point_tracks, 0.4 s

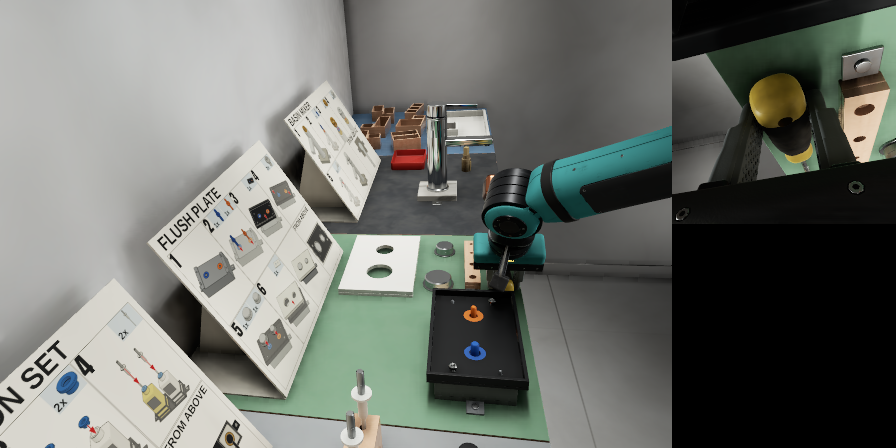R 307 105 905, 19 61 77, -97 -1 24, 33. Camera 552, -10 -89 -45
0: (508.1, 242.8, 0.812)
1: (517.8, 281.0, 0.898)
2: (487.5, 279.9, 0.911)

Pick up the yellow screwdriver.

0: (508.0, 237.3, 0.808)
1: (515.0, 276.2, 0.895)
2: (490.2, 275.4, 0.905)
